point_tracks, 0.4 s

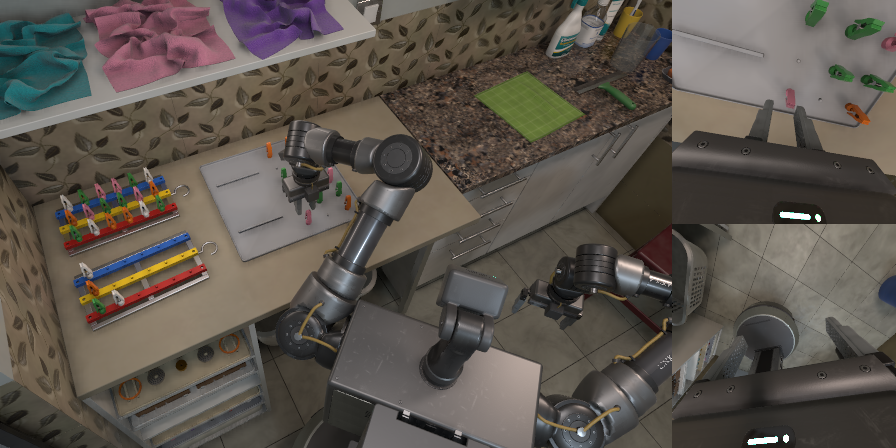R 511 231 1217, -6 58 81, 94 31 -16, 110. L -82 -45 1296, -6 58 81, 88 -35 32, 30. Base. Camera 1977, 6 -58 -81
0: (559.0, 293.0, 1.119)
1: (512.7, 306.3, 1.227)
2: (564.6, 323.9, 1.207)
10: (305.0, 176.6, 1.198)
11: (312.8, 203.0, 1.304)
12: (295.9, 209.3, 1.288)
base: (0.000, 0.000, 0.000)

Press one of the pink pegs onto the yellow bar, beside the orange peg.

0: (558.8, 292.9, 1.120)
1: (512.5, 306.3, 1.227)
2: (564.5, 323.9, 1.207)
10: (308.3, 175.8, 1.205)
11: (316.0, 202.2, 1.311)
12: (299.2, 208.4, 1.295)
